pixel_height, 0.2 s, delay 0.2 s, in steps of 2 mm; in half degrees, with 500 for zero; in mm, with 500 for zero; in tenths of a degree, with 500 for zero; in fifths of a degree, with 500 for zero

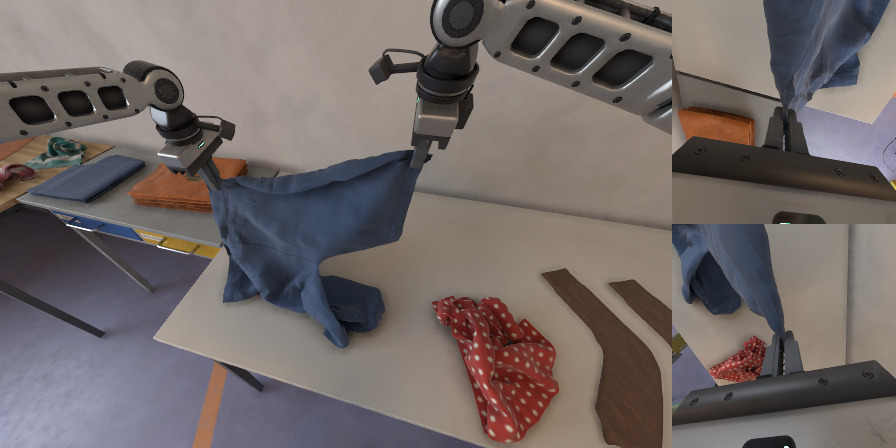R 144 213 366, 6 97 24, 25 -25 94, 4. L -276 316 436, 4 99 15, -25 15 -96, 5. Base. Head 0 46. Camera 1355, 0 72 70, 100 0 0

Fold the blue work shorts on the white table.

R416151566503500499496 L223177516503500499499 B500500500
